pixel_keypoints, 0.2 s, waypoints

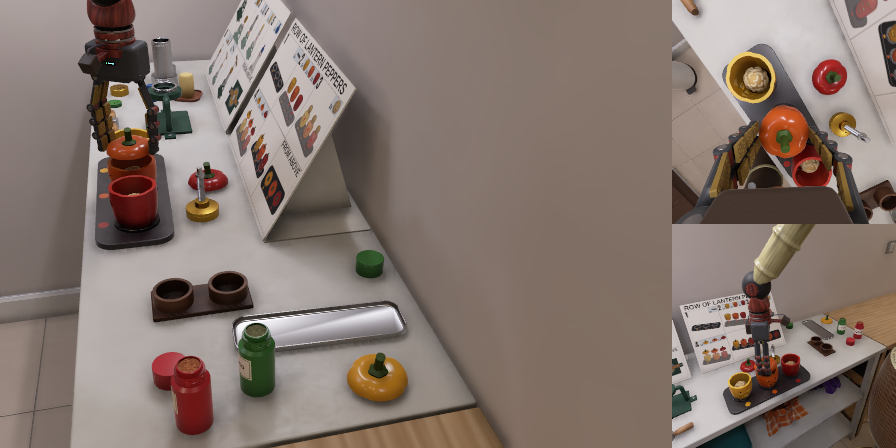R -369 -148 1210, -3 85 52, 97 15 -18, 78. Camera 630, 4 -85 -52

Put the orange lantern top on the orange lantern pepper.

R285285502269377499318385504
